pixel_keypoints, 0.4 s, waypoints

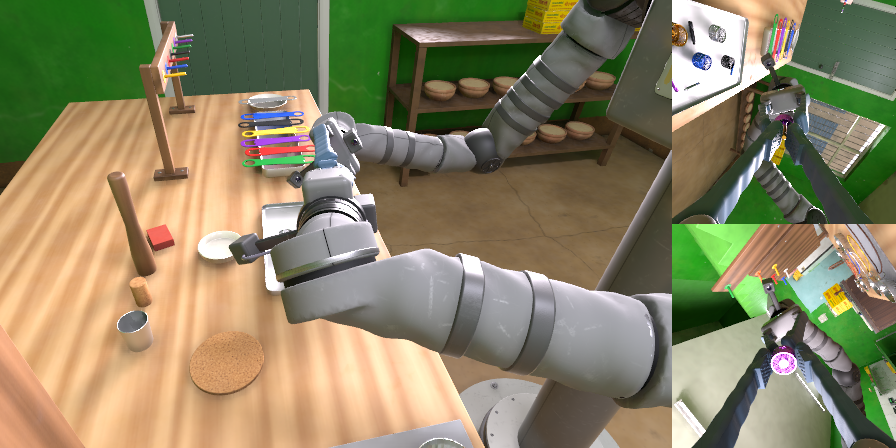R -3 -72 596, -1 39 -92, 50 80 33, 28. L -3 -58 565, 1 -39 92, -12 -91 -38, 4. Camera 1308, 2 -80 -60

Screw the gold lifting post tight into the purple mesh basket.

R497393501481424515512424488 L496480499503426504491439496
